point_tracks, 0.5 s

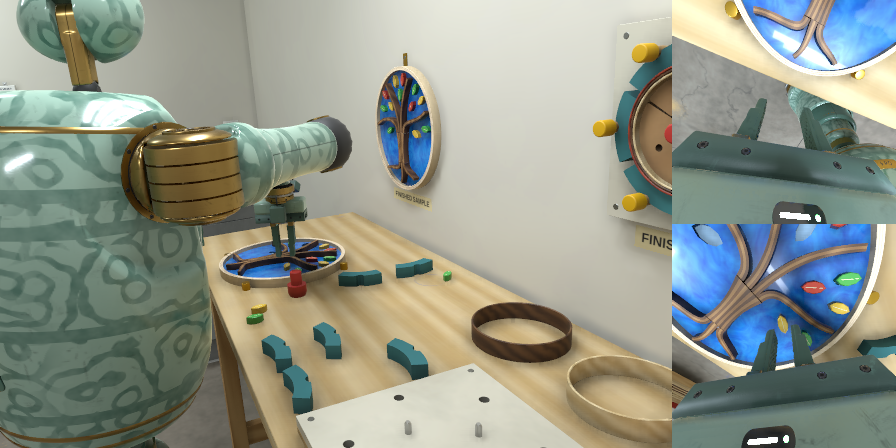R -115 61 1196, 8 96 26, 99 -5 -11, 21. L -319 33 1183, 9 96 27, 51 19 -84, 48. Base. Camera 416, -8 -96 -26
0: (278.9, 198.7, 1.165)
1: (275.9, 250.2, 1.198)
2: (293.3, 249.3, 1.194)
10: (185.7, 185.9, 1.151)
11: (198.7, 241.0, 1.155)
12: (190.2, 234.5, 1.212)
base: (0.000, 0.000, 0.000)

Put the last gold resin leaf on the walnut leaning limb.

0: (295.3, 178.9, 1.065)
1: (287.1, 234.4, 1.110)
2: (315.4, 236.0, 1.081)
10: (210.2, 194.6, 1.061)
11: (223.9, 254.4, 1.064)
12: (214.4, 246.8, 1.121)
